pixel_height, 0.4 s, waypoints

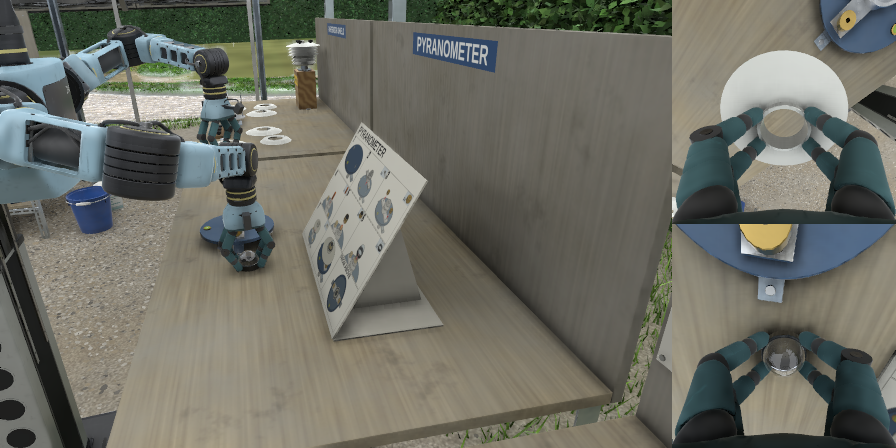R -202 480 907, -1 100 0, 94 1 33, 29, tips 19 -22 130, 19 23 131, -19 23 131, -19 -23 130. L -319 332 1274, 0 100 0, -55 0 -84, 40, tips 20 28 130, 19 -28 131, -19 -28 131, -19 28 131. Base. Camera 498, -1 41 91, 100 3 0

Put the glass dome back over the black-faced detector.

R243227085500477500485t499517494i500472488m500472488r500527489 L221147166500500500485t499475491i494538483m495538481r494462483
